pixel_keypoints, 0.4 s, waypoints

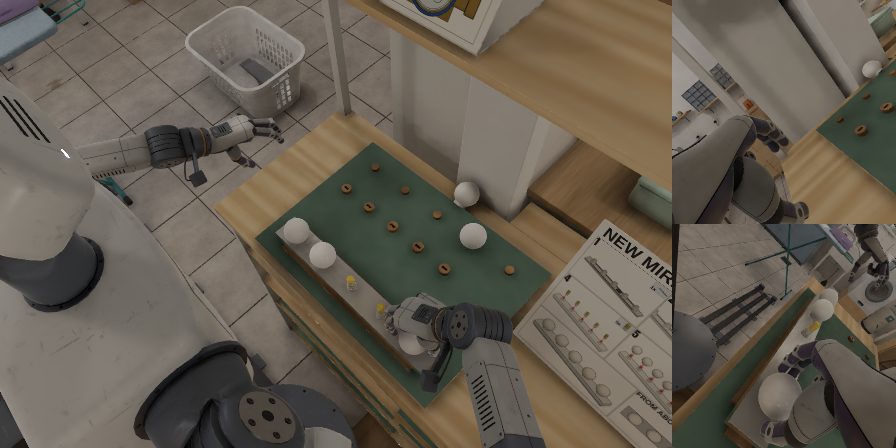R 143 213 963, 12 51 85, -77 -49 41, 60, tips 15 9 125, 24 84 125, 6 84 125, -10 40 66, -21 39 59. L -160 -164 1162, 51 23 83, -72 65 25, 71, tips 15 -4 124, 23 -90 125, 6 -90 125, -10 -40 66, -21 -39 60. Base. Camera 1022, -12 -51 -85

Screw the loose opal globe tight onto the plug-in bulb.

R576636499594663517555678482t500500500i500500500m500500500r500500500l500500500 L392358500413411501443366499t500501500r500500500l500500500 B500500500
